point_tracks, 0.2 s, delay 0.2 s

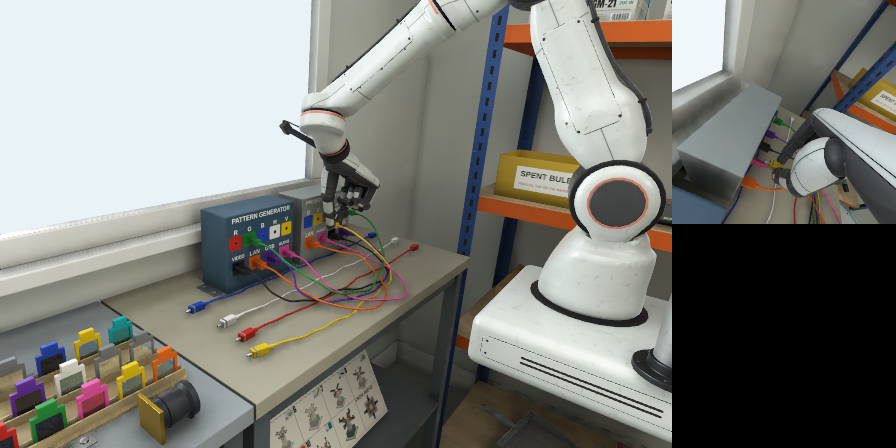R 0 -11 1065, -18 90 40, 66 -19 73, 0, tips 22 51 177, 23 80 178, 9 64 89, -15 60 79, -31 59 72. Base. Camera 427, 6 -95 -30
0: (344.7, 171.5, 1.017)
1: (332.3, 219.3, 1.058)
2: (337.8, 217.8, 1.072)
3: (0.022, 0.051, 0.177)
4: (0.023, 0.080, 0.178)
5: (0.009, 0.064, 0.089)
6: (-0.015, 0.060, 0.079)
7: (-0.031, 0.059, 0.072)
base: (0.000, 0.000, 0.000)

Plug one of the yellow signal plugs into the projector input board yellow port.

0: (344.5, 171.6, 1.018)
1: (331.8, 219.2, 1.059)
2: (337.4, 217.7, 1.074)
3: (0.025, 0.062, 0.173)
4: (0.025, 0.069, 0.174)
5: (0.009, 0.064, 0.088)
6: (-0.015, 0.061, 0.078)
7: (-0.030, 0.059, 0.072)
